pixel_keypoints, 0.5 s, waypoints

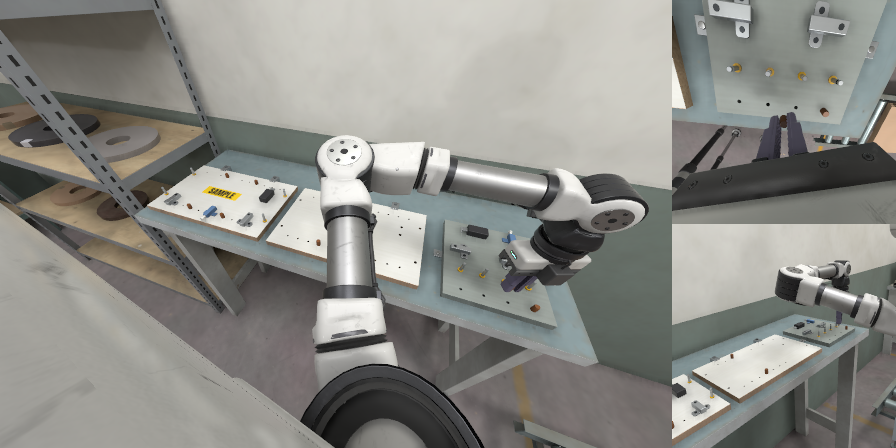R 369 128 476, 1 70 72, 100 -1 0, 10. Base. Head 28 46. Camera 494, 0 -70 -72

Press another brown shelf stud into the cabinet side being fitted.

R598492614578548594587547594 B500500500
